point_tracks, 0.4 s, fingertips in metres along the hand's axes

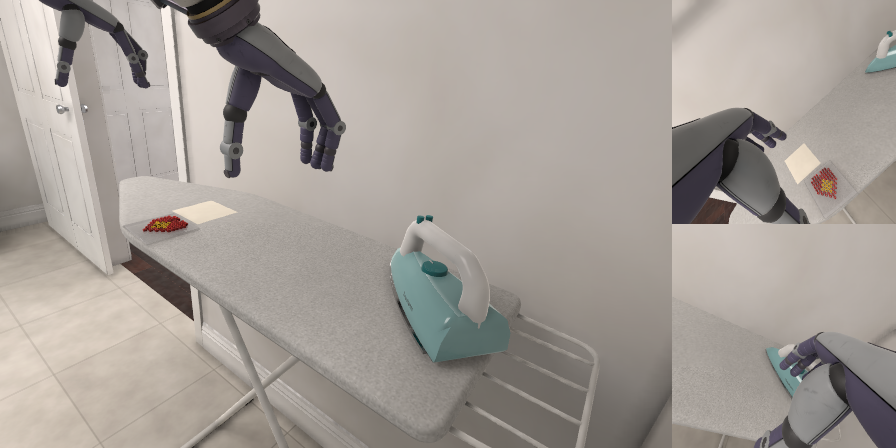R -73 -78 447, -11 88 47, 79 -21 58, 90, tips 17 -2 137, 27 104 138, 6 105 138, -17 105 134. L -411 -257 658, -6 92 40, -74 22 -64, 106, tips 17 12 136, 28 -115 137, 5 -116 138, -18 -116 134. Camera 1246, 7 -92 -40
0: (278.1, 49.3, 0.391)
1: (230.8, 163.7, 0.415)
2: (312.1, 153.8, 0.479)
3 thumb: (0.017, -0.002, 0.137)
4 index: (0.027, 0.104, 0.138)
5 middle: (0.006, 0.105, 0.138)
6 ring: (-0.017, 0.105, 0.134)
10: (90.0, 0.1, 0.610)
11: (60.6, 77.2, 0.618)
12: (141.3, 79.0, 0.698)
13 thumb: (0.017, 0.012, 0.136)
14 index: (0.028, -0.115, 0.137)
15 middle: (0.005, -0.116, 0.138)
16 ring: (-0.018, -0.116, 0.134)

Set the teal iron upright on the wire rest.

0: (367.0, 81.5, 0.395)
1: (313.7, 182.6, 0.446)
2: (377.1, 173.7, 0.488)
3 thumb: (0.017, 0.003, 0.136)
4 index: (0.027, 0.101, 0.138)
5 middle: (0.005, 0.100, 0.138)
6 ring: (-0.016, 0.100, 0.134)
10: (90.0, 0.0, 0.610)
11: (60.5, 77.2, 0.618)
12: (141.2, 79.0, 0.698)
